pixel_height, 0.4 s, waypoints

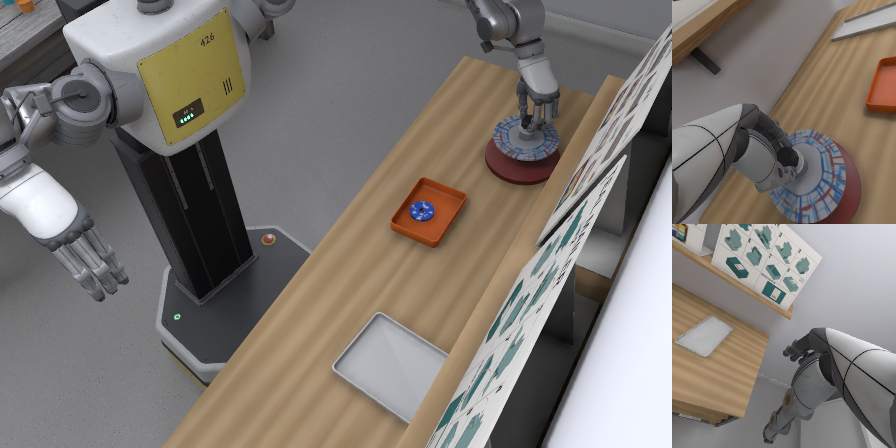R -381 691 511, 0 100 0, 73 0 -68, 104, tips 9 -10 133, 25 112 135, 7 113 135, -11 113 131. L 368 1059 1114, 0 100 0, -39 0 92, 26, tips 15 -29 134, 25 -71 135, 6 -73 135, -11 -67 132. Base. Camera 1187, -6 78 62, 100 7 0

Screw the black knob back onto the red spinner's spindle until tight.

R089253496500500500500 L529119126500578501485t499475492i498515495m500508497r500500500 B500500500
